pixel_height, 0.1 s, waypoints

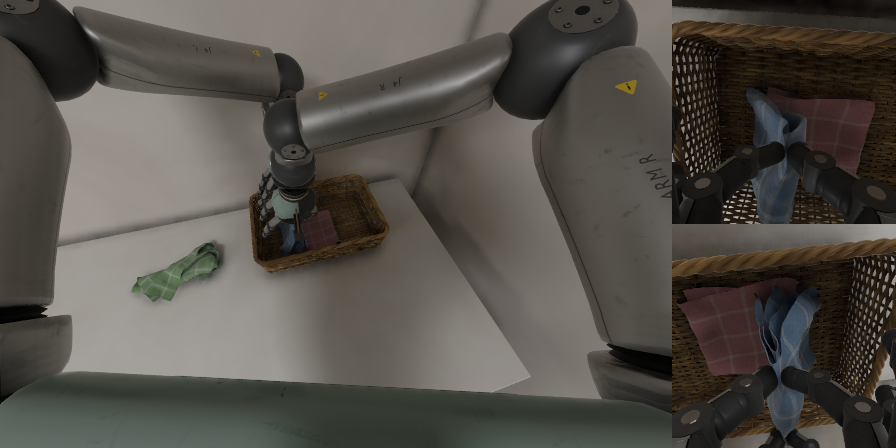R -104 468 375, -14 96 25, -96 -7 -27, 0, tips 0 -13 144, 23 77 145, 0 5 144, -23 78 145. L -128 469 475, -8 100 0, 96 7 27, 0, tips 0 11 143, 23 -80 145, 0 -7 144, -23 -84 143. Base. Camera 613, 0 79 61, 100 0 0

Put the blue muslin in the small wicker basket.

R304220129498500504499t500508496i500500500m500490496r500500500 L299193129498500504501t500494497i500500500m500510495r500495497 B500500500
